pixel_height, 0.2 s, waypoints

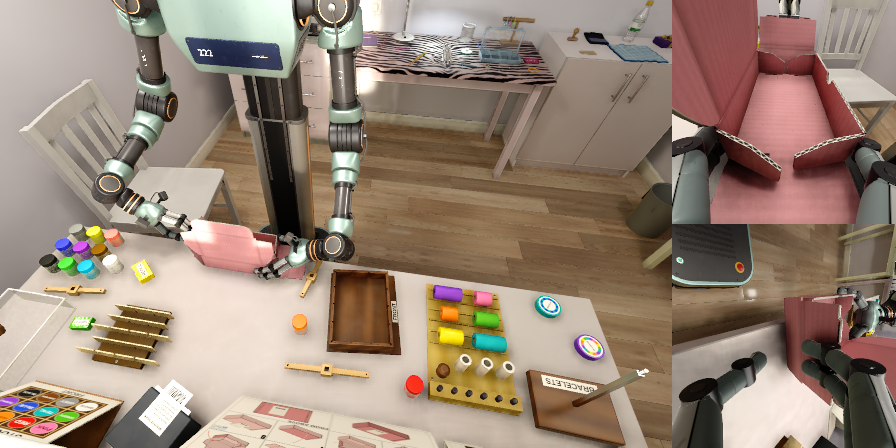R -441 758 635, 72 68 -12, 67 -73 -12, 35, tips 0 -26 145, 12 25 147, -12 25 147. L -196 794 585, -89 41 18, 20 0 98, 115, tips 0 71 145, 12 -61 150, -12 -61 147. Base. Camera 817, 1 74 67, 100 -1 0

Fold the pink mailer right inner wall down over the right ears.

R195235063498500489499t500500500i500500500m500500500 L267255024500500500485t500478505i500517502m500525502 B500500500
